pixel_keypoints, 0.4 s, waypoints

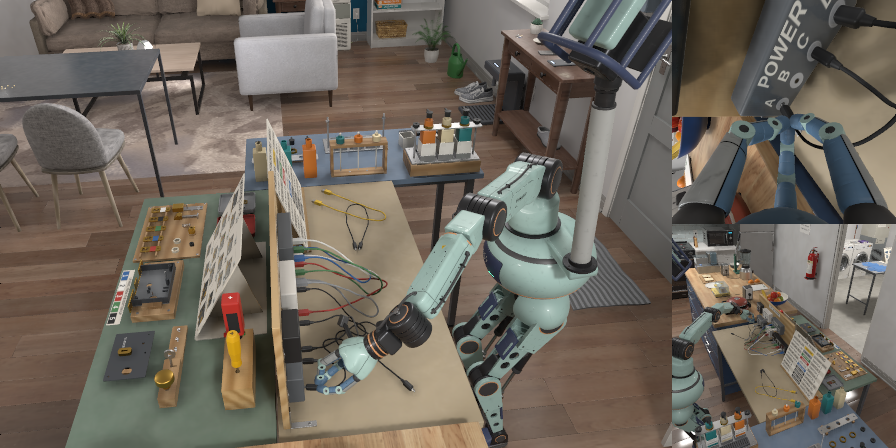R -37 354 1272, -77 56 32, 64 60 48, 3, tips 0 -1 143, 7 12 148, -9 11 149. Base. Camera 1965, -2 -82 -57

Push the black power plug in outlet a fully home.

R517693504473728504478733502t500500500i490487494m511488493 B500500500
